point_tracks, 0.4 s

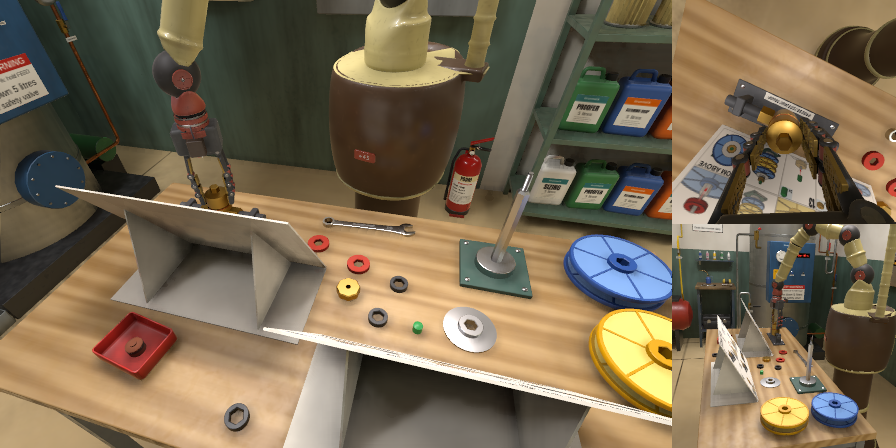R -288 -71 814, 3 75 66, 98 -16 14, 52. Camera 580, -3 -75 -66
0: (200.8, 148.7, 0.734)
1: (199.7, 195.6, 0.809)
2: (230.5, 191.3, 0.819)

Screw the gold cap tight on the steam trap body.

0: (200.8, 148.5, 0.735)
1: (208.1, 188.6, 0.829)
2: (223.2, 198.2, 0.797)
